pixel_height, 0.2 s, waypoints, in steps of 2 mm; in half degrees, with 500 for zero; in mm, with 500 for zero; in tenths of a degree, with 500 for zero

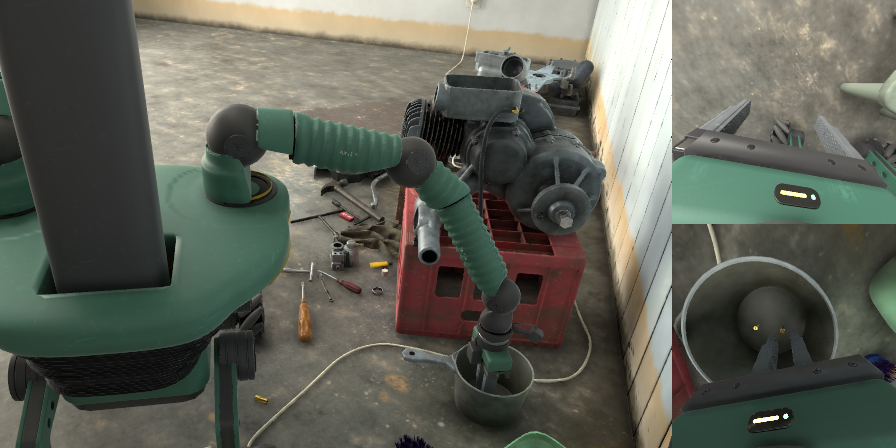R 347 979 922, 3 100 0, 10 0 -100, 22. L -624 776 1242, 0 100 0, 99 0 16, 110. Base. Camera 1036, 2 52 85, 100 -3 0

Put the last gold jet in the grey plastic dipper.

R490360074500500500507 L062219130500500500500 B500500500
